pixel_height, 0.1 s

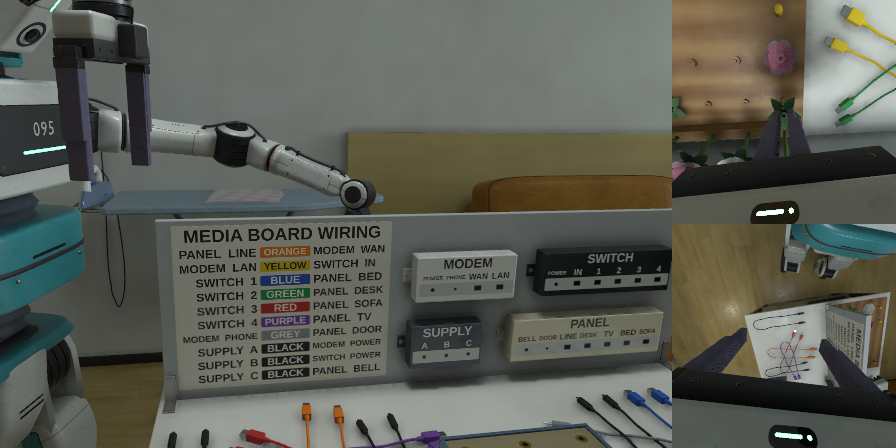R -268 85 666, 0 100 0, 13 0 99, 128. L 61 452 1068, 5 99 -15, 96 0 27, 14. Base. Camera 538, 0 23 97, 100 -2 0

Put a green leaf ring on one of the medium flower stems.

L361300122500500500499 B500500500
